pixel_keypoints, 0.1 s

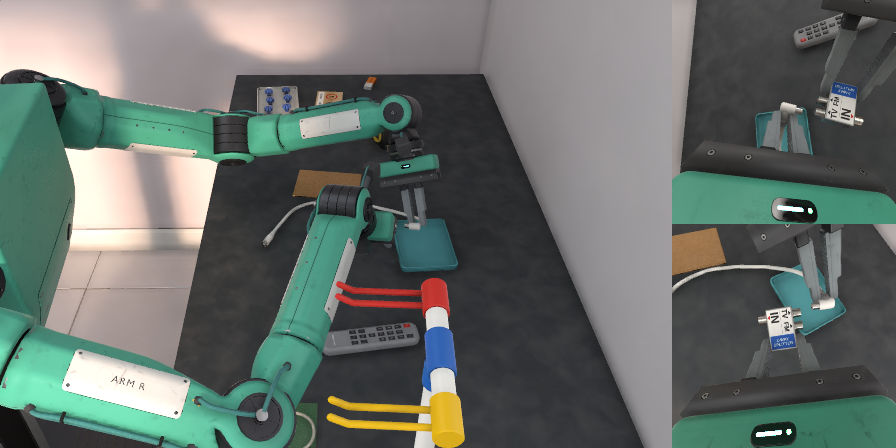R 77 31 1209, 31 28 91, 94 6 -33, 34. L 157 -7 1236, 16 98 6, -93 14 34, 11. Camera 1651, 1 -77 -64

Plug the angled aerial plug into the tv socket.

R522497500534522495544523505 L570402500574494499584492502
